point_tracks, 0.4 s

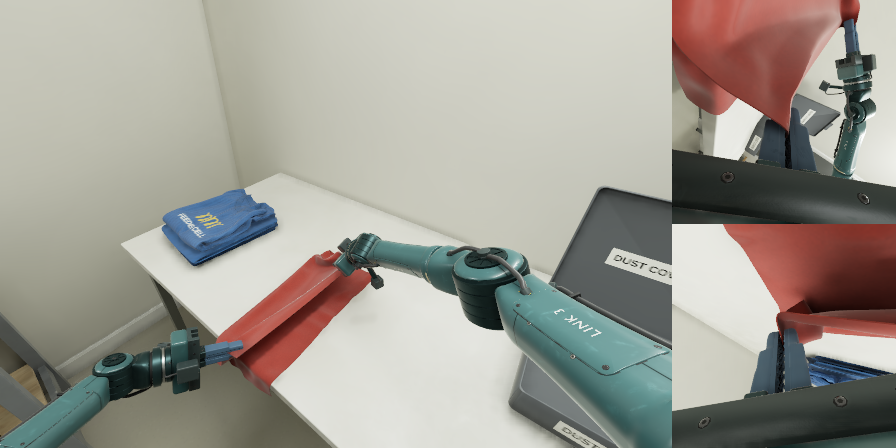R 29 94 850, -19 17 97, -67 70 -26, 4. L -211 264 632, 87 -3 49, 9 -97 -22, 2. Base. Head -11 34. Camera 1450, 0 -82 -57
0: (356.3, 252.8, 0.734)
1: (347.9, 253.1, 0.853)
2: (342.4, 259.1, 0.847)
10: (171.1, 362.2, 0.573)
11: (235.7, 342.8, 0.630)
12: (235.6, 351.9, 0.635)
base: (0.000, 0.000, 0.000)
head: (-0.201, 0.601)

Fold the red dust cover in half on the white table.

0: (358.6, 254.2, 0.735)
1: (350.5, 255.5, 0.853)
2: (344.6, 262.1, 0.846)
10: (174.1, 367.1, 0.573)
11: (238.4, 347.5, 0.629)
12: (238.3, 355.6, 0.634)
head: (-0.203, 0.604)
